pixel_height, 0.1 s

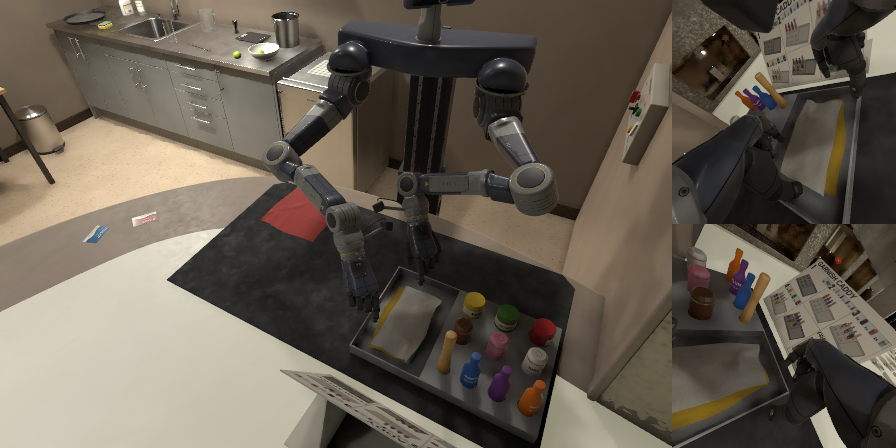R 50 868 646, 8 99 -9, 25 -11 -96, 44, tips 15 6 125, 15 87 125, 6 44 75, -10 40 66, -22 39 59. L 180 868 758, -2 99 -11, -22 11 97, 45, tips 15 -6 124, 15 -87 125, 6 -44 74, -10 -40 66, -22 -39 59. Base. Camera 989, -3 67 74, 100 4 0

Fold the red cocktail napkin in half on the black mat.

R360299124502510499499t500500500i500500500m500500500r500500500l500500500 L413270124502510502499t500500500i500500500m500500499r500500500l501499499 B500500500
